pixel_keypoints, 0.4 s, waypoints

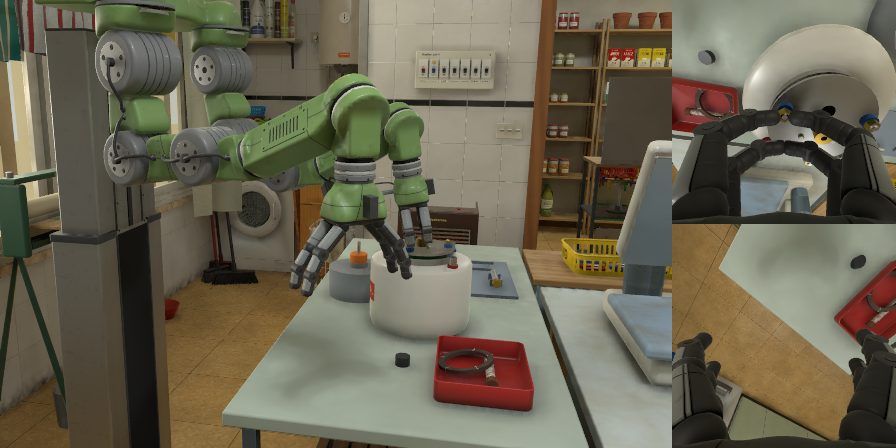R 25 83 909, -1 98 22, 87 -10 49, 126, tips 19 -85 140, 18 85 140, -18 85 140, -18 -85 140. L 174 44 1279, 18 96 21, 3 -22 98, 7, tips 19 12 130, 18 -12 131, -18 -5 130, -18 7 129. Base. Camera 503, 1 -98 -21

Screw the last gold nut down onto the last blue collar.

R517464500t500500500i500500500m500500500r500500501 L573447504581532484575534496t500496498i500508496m500505497r500495497 B500500500
